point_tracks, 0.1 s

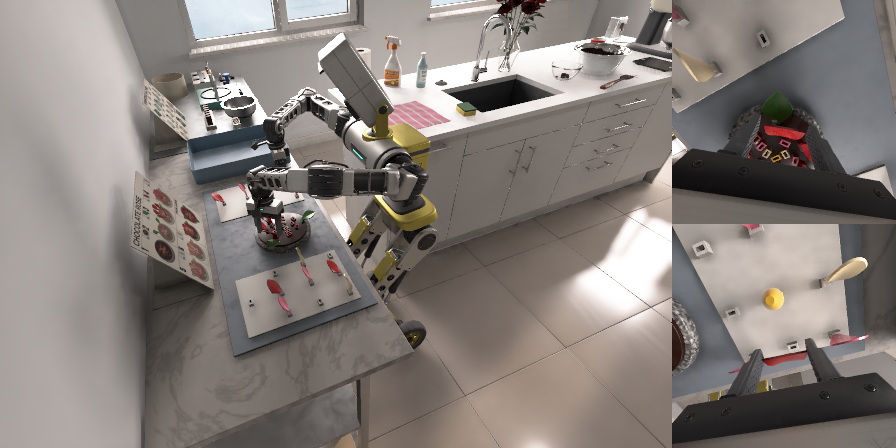R -231 -217 1497, 6 76 65, -30 -60 74, 58. L -227 23 1214, 4 80 60, -95 -16 27, 64. Base. Camera 895, -5 -76 -65
0: (275.5, 145.8, 1.419)
1: (282.0, 176.1, 1.468)
2: (278.5, 167.0, 1.525)
10: (263.0, 200.6, 1.142)
11: (257.8, 227.9, 1.226)
12: (279.7, 231.9, 1.203)
base: (0.000, 0.000, 0.000)

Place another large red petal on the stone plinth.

0: (273.7, 140.6, 1.374)
1: (278.2, 172.1, 1.424)
2: (279.0, 162.5, 1.480)
10: (261.7, 202.6, 1.109)
11: (256.7, 229.1, 1.198)
12: (278.7, 235.6, 1.166)
